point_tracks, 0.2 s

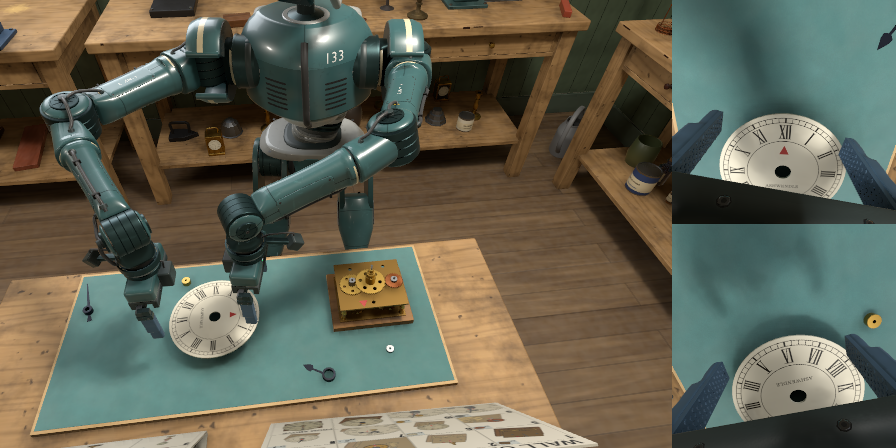R -335 155 846, -2 68 73, -13 -73 67, 110. L -155 131 859, -1 68 73, -4 73 -68, 110. Base. Camera 1632, 1 -68 -73
0: (141.8, 265.9, 0.757)
1: (156.0, 334.1, 0.802)
2: (165.4, 276.3, 0.889)
10: (247.0, 251.3, 0.771)
11: (249.8, 319.5, 0.814)
12: (260.9, 263.8, 0.903)
base: (0.000, 0.000, 0.000)

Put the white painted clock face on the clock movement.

10: (244.1, 254.0, 0.775)
11: (252.2, 321.9, 0.818)
12: (253.2, 266.7, 0.907)
